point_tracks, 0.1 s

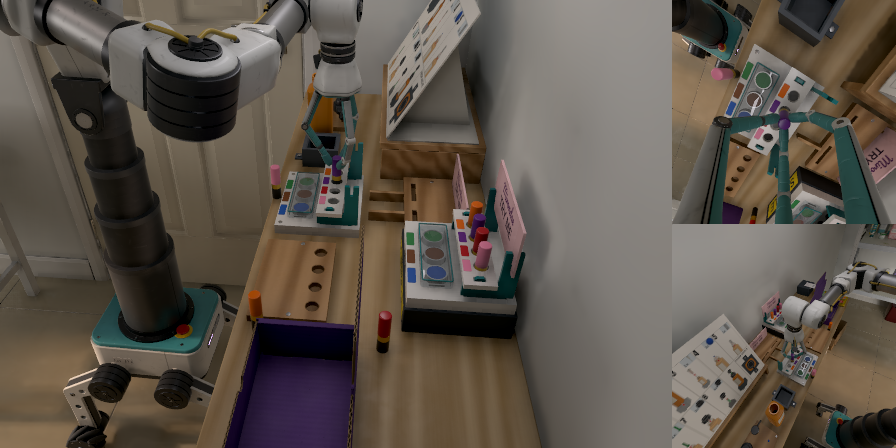R 2 -122 1057, -1 80 60, 100 6 -6, 13, tips 0 -13 198, 12 7 199, -10 6 199. Base. Camera 1486, 1 -79 -61
0: (336.5, 102.2, 0.985)
1: (327.5, 159.4, 1.058)
2: (344.7, 160.3, 1.056)
3: (0.000, -0.013, 0.198)
4: (0.012, 0.007, 0.199)
5: (-0.010, 0.006, 0.199)
base: (0.000, 0.000, 0.000)

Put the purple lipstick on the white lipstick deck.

0: (336.3, 108.9, 0.992)
1: (330.9, 165.4, 1.066)
2: (341.1, 165.9, 1.064)
3: (0.000, 0.001, 0.193)
4: (-0.007, -0.004, 0.191)
5: (0.008, -0.005, 0.190)
